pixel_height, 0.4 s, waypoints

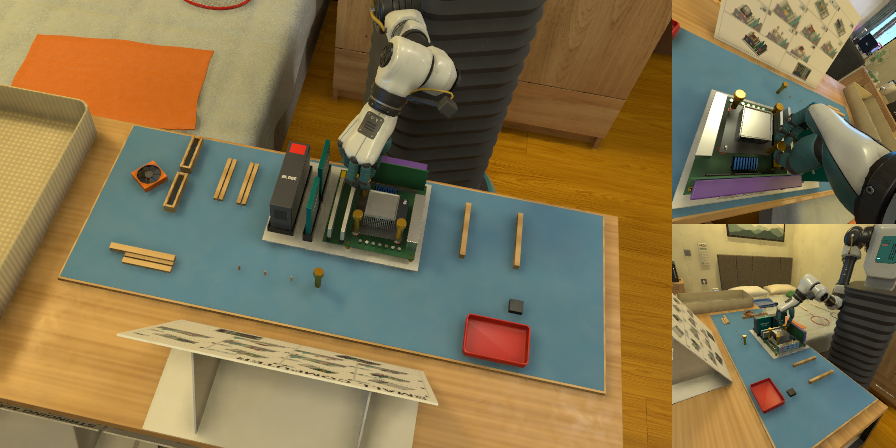R 105 1014 779, 0 100 0, -57 -1 -82, 12, tips 14 33 124, 24 60 125, 5 59 125, -10 43 56, -22 41 51. Base. Camera 1113, 4 83 55, 100 -5 0

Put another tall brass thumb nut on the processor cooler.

R365176099501406500507t499497500i500504500m500503500r500500501l500500500 B500500500
